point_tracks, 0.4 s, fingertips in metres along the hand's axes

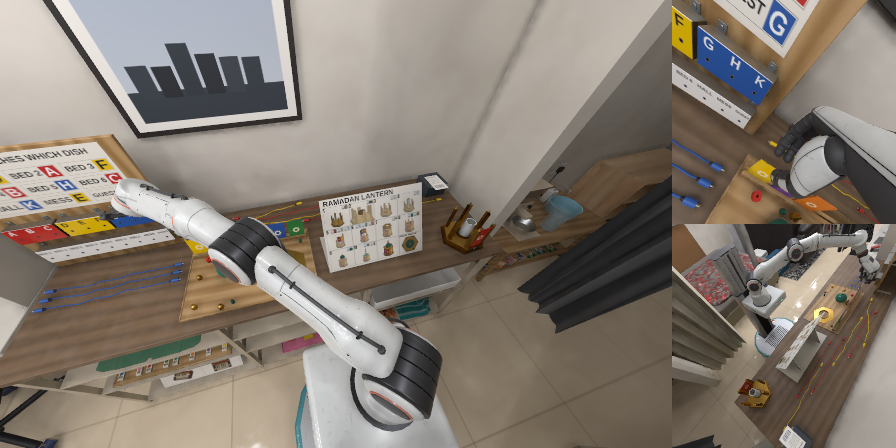R -568 28 855, 2 71 70, -25 -68 69, 22, tips 21 45 177, 33 88 178, 9 88 178, -14 57 94, -31 56 85. Base. Head -15 48. Camera 1596, 0 -67 -74
0: (169.3, 206.3, 0.771)
1: (185.1, 234.2, 0.840)
2: (187.5, 226.6, 0.869)
3 thumb: (0.021, 0.045, 0.177)
4 index: (0.033, 0.088, 0.178)
5 middle: (0.009, 0.088, 0.178)
6 ring: (-0.014, 0.057, 0.094)
7 little: (-0.031, 0.056, 0.085)
base: (0.000, 0.000, 0.000)
head: (-0.260, 0.837)

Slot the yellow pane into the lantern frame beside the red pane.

0: (170.1, 206.9, 0.774)
1: (185.4, 234.7, 0.843)
2: (187.7, 227.0, 0.872)
6 ring: (-0.014, 0.056, 0.093)
7 little: (-0.030, 0.056, 0.085)
head: (-0.261, 0.837)
